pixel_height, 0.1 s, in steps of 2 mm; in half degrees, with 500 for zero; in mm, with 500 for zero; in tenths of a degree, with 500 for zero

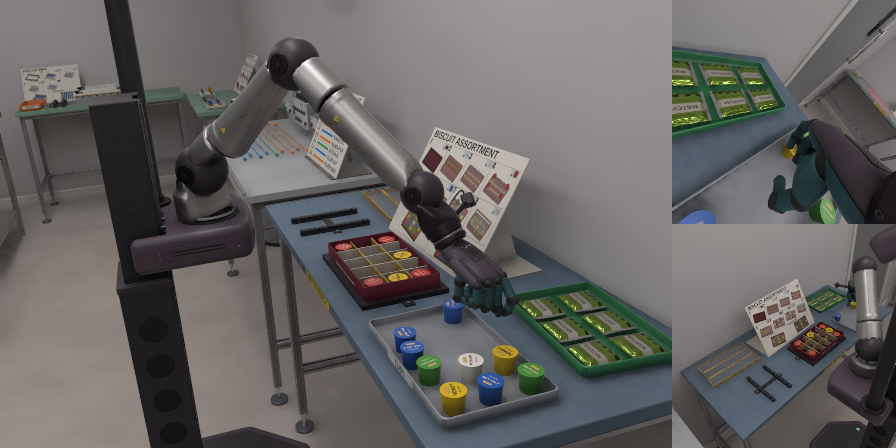R 219 536 981, 1 100 2, 72 1 -70, 27, tips 16 18 107, 16 76 108, 6 43 74, -10 40 66, -21 39 59. Base. Camera 1460, -3 34 94, 100 7 0

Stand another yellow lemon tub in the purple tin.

R501333459498500501501t500499500i500500500m500500500r500500500l500500499
